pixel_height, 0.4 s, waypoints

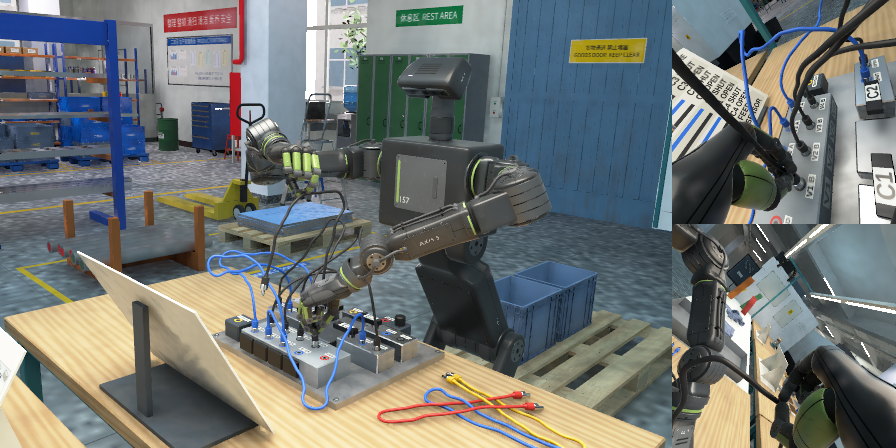R -51 220 1201, 18 79 -58, 54 -58 -61, 0, tips 17 34 107, 20 49 108, 6 45 63, -10 43 56, -22 42 51. L -24 510 1213, -6 99 10, 98 8 -18, 0, tips 15 -46 121, 24 -56 124, 6 -52 123, -10 -40 59, -21 -40 53. Base. Camera 612, 1 23 97, 100 -3 0

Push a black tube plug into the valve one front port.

R306194392t502517490i503485488m500500500r500500500l501499500 L318334089500500499500t502495498i499506498m500502499r500499498l500498498 B500500500
